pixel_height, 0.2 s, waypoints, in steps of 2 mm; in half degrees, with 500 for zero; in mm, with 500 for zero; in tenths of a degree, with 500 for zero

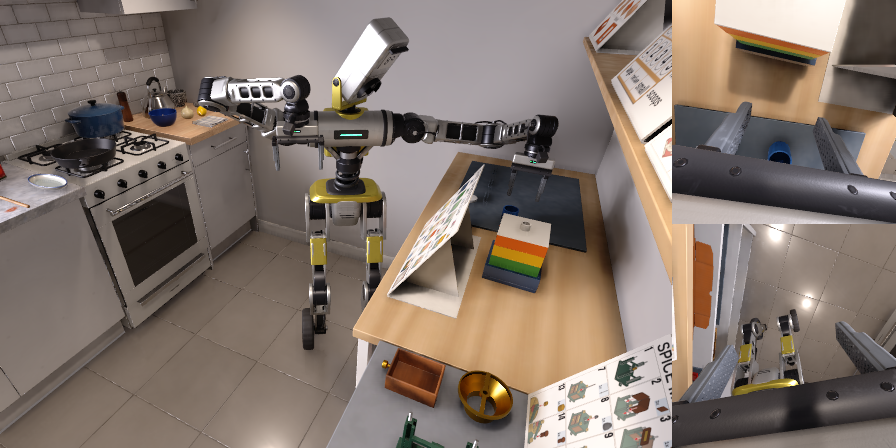R -102 448 1022, 0 100 0, -100 0 -7, 110. L 584 563 1068, -9 98 -18, -88 0 48, 70. Base. Camera 1632, 0 53 85, 100 0 0

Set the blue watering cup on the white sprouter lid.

R298164592500500500500 L515196502518501491500 B500500500
